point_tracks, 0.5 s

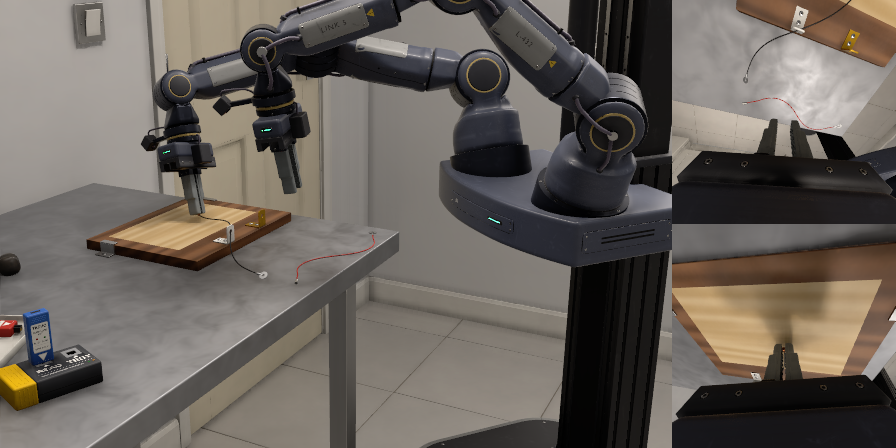R -259 -30 1638, 19 98 -3, 47 -7 88, 4. L -72 -66 1436, 19 93 32, 27 -37 89, 18. Camera 1372, -1 -95 -31
0: (183.7, 144.0, 1.641)
1: (191.9, 207.4, 1.627)
2: (199.6, 206.8, 1.648)
10: (275.7, 111.3, 1.397)
11: (294.7, 178.8, 1.453)
12: (287.3, 186.3, 1.419)

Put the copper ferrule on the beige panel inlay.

0: (178.2, 137.7, 1.674)
1: (188.9, 200.1, 1.685)
2: (195.4, 197.8, 1.703)
10: (275.7, 111.4, 1.397)
11: (294.7, 178.8, 1.453)
12: (287.3, 186.4, 1.419)
